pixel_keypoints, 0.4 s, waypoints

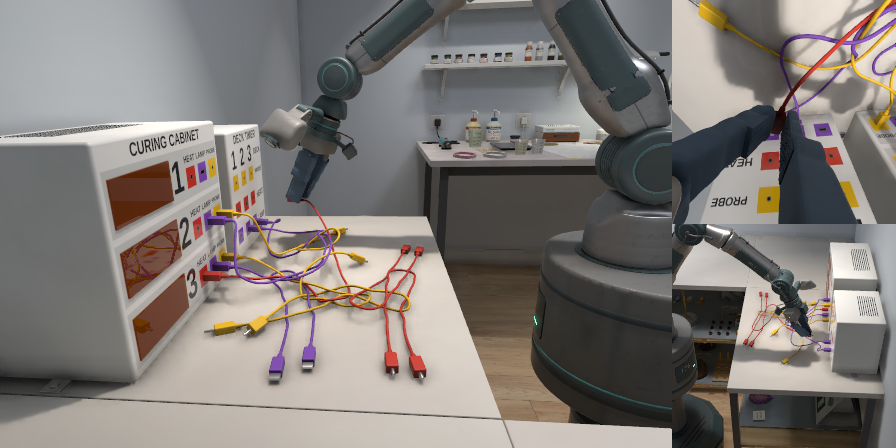R -85 -61 888, -38 87 31, -43 13 -89, 12. Base. Camera 314, -3 -95 -30

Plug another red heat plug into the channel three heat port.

R459374547441452522438452532 B500500500
